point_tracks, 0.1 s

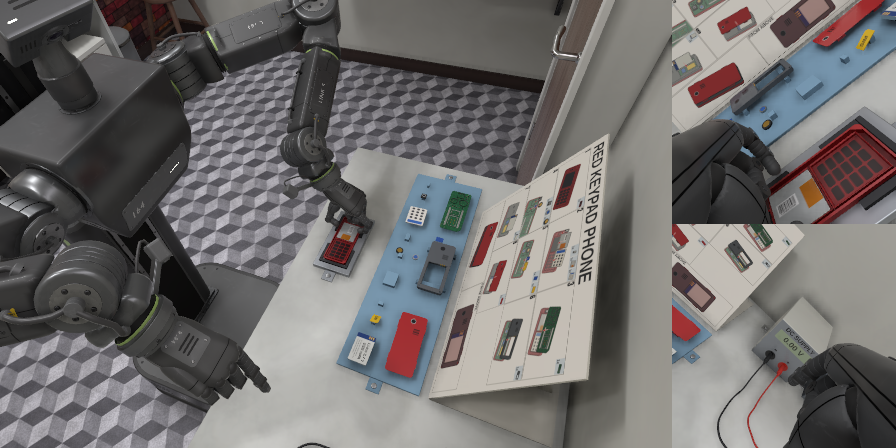R -131 180 535, 7 61 79, 93 25 -28, 61, tips 13 -11 103, 13 89 104, 5 37 63, -9 34 56, -18 33 50. L 26 11 927, 3 69 72, -92 -27 30, 26, tips 14 -12 91, 14 -66 92, 5 -36 62, -8 -34 55, -18 -33 50. Camera 760, -7 -61 -78
0: (195.8, 329.6, 0.440)
1: (199.5, 360.2, 0.546)
2: (256.7, 383.0, 0.523)
3: (0.013, -0.011, 0.103)
4: (0.013, 0.089, 0.104)
5: (0.005, 0.037, 0.063)
6: (-0.009, 0.034, 0.056)
7: (-0.018, 0.033, 0.050)
10: (347.0, 185.4, 0.841)
11: (337.6, 225.4, 0.934)
12: (357.7, 231.4, 0.920)
13: (0.014, -0.012, 0.091)
14: (0.014, -0.066, 0.092)
15: (0.005, -0.036, 0.062)
16: (-0.008, -0.034, 0.055)
17: (-0.018, -0.033, 0.050)

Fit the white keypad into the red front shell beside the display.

0: (195.8, 329.5, 0.440)
1: (199.5, 360.1, 0.546)
2: (256.8, 383.0, 0.523)
3: (0.013, -0.010, 0.103)
4: (0.012, 0.089, 0.104)
5: (0.005, 0.036, 0.063)
7: (-0.017, 0.033, 0.050)
10: (348.4, 184.1, 0.838)
11: (338.6, 223.8, 0.932)
12: (359.0, 230.5, 0.917)
13: (0.013, -0.011, 0.091)
14: (0.013, -0.067, 0.091)
